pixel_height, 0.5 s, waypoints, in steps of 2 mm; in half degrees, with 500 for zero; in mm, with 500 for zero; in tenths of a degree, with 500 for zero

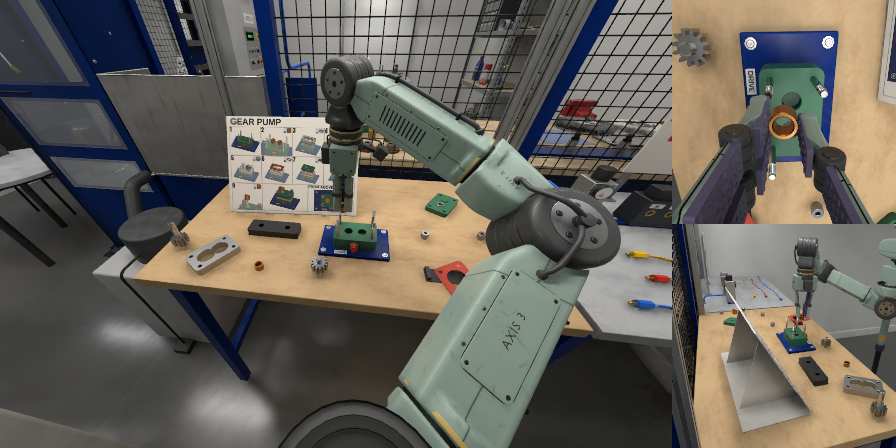R 18 296 452, 0 100 4, 14 -4 99, 19. Base. Camera 1296, 0 63 78, 100 0 0

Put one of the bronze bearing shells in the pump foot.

R349197500495464499481
